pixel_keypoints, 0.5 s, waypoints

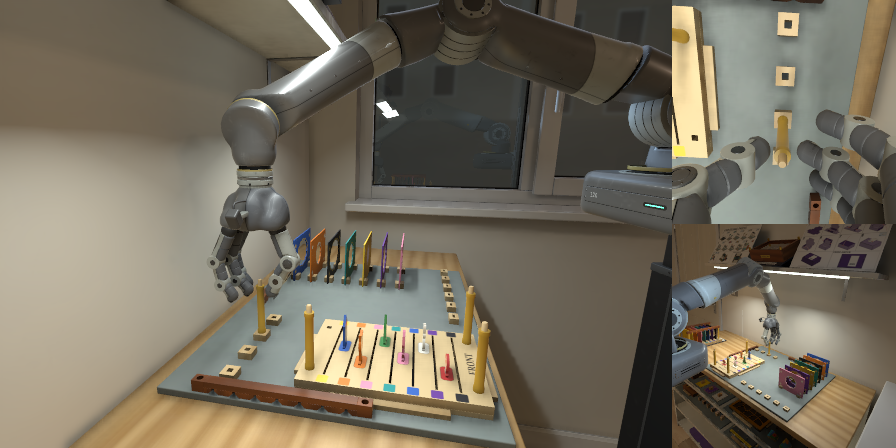R -136 107 655, -1 98 21, -98 -5 20, 24, tips 0 -25 176, 30 37 178, 0 22 178, -30 37 178. Base. Camera 361, 1 -98 -21

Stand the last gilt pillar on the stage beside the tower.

R420490500428589504417588496t500508500i500500500m500486499r500500500 B500500500
